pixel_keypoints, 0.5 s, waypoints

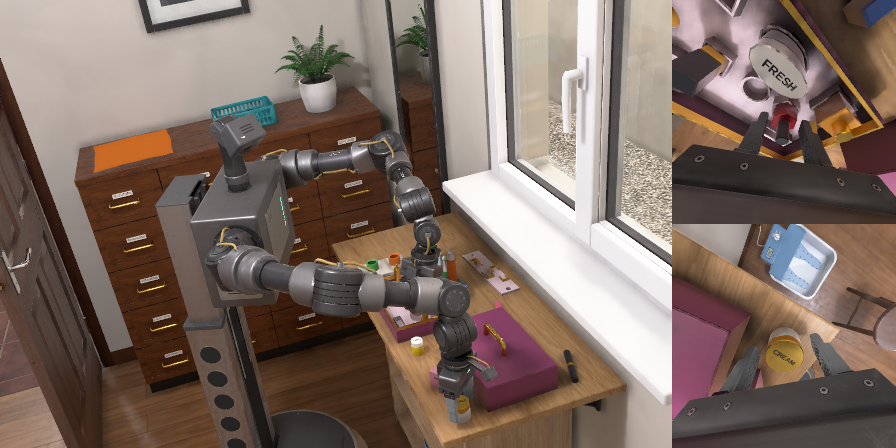R 283 410 1608, 14 87 47, -53 47 -71, 72. L 223 220 1956, -10 96 24, 71 24 -67, 43. Camera 2047, -15 -87 -47

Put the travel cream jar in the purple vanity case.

R619703499628753492618778507 L582507501585572506572563504
